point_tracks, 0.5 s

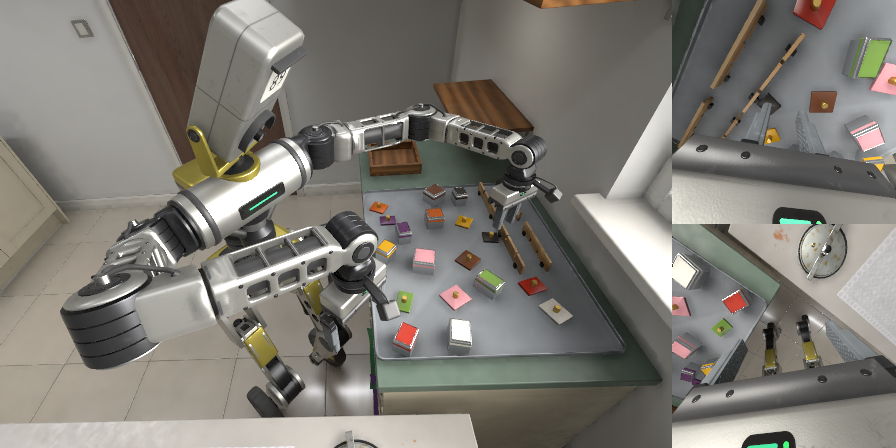R 37 173 617, 8 73 67, -68 54 -50, 110. L 442 -7 899, 8 73 68, -89 36 -28, 35. Base. Camera 753, -8 -73 -67
0: (352.4, 277.3, 0.536)
1: (377.7, 295.8, 0.649)
2: (331.1, 344.9, 0.584)
10: (515.3, 183.3, 0.818)
11: (494.9, 224.1, 0.891)
12: (510.5, 216.5, 0.907)
base: (0.000, 0.000, 0.000)

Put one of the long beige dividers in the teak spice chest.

0: (352.4, 277.4, 0.536)
1: (377.7, 295.8, 0.649)
2: (331.2, 344.9, 0.584)
10: (519.3, 186.5, 0.820)
11: (505.2, 229.0, 0.886)
12: (507.3, 217.4, 0.917)
